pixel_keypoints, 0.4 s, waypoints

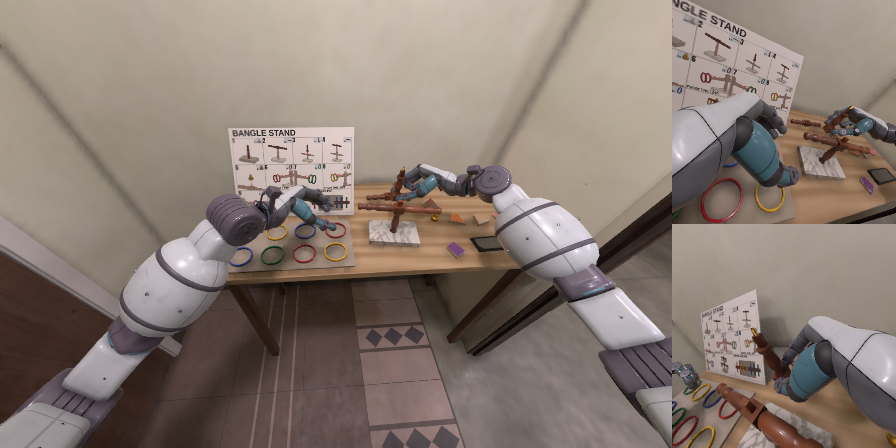R 204 -101 728, -82 46 35, -17 -77 61, 8, tips 21 37 153, 26 75 155, 9 56 79. L -21 -26 621, 82 34 46, 11 69 -71, 67, tips 22 -14 153, 30 -102 155, 6 -102 155. Base. Camera 555, 0 -72 -70

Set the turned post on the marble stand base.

R617415374575446405574440400t507525491i503475490m500499501 L452459500493501500490470500t500500500i500500500m500500500 B500500500
